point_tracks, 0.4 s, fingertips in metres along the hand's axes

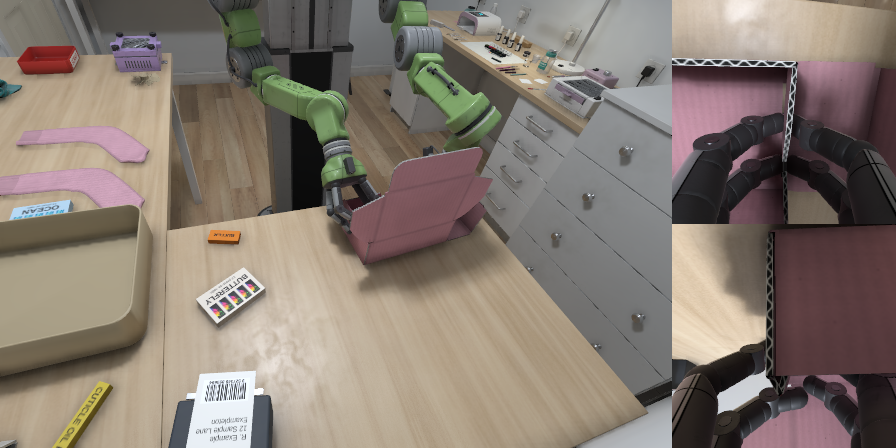R 43 3 711, 24 97 -5, 92 -21 32, 12, tips 18 -10 147, 18 18 144, -18 24 146, -18 11 130. L 227 -25 806, -10 67 74, 92 -22 32, 0, tips 18 7 146, 18 -5 146, -18 -6 141, -18 8 141. Base. Camera 566, 8 -70 -71
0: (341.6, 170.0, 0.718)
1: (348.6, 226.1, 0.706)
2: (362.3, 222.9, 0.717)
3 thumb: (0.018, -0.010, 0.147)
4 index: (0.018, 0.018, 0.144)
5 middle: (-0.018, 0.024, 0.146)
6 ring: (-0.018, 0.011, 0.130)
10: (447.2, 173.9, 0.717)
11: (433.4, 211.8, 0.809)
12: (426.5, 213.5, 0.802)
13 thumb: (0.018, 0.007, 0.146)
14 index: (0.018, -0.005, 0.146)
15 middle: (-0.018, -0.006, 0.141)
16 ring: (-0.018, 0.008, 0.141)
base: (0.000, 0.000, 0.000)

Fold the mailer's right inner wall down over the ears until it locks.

0: (340.5, 178.6, 0.736)
1: (349.1, 233.0, 0.731)
2: (357.5, 230.9, 0.737)
3 thumb: (0.019, -0.010, 0.146)
4 index: (0.018, 0.013, 0.143)
5 middle: (-0.018, 0.023, 0.146)
6 ring: (-0.018, 0.005, 0.135)
10: (446.7, 175.3, 0.720)
11: (432.8, 212.7, 0.813)
12: (425.9, 214.4, 0.806)
13 thumb: (0.018, -0.016, 0.133)
14 index: (0.018, 0.025, 0.126)
15 middle: (-0.018, 0.004, 0.136)
16 ring: (-0.018, -0.003, 0.136)
base: (0.000, 0.000, 0.001)
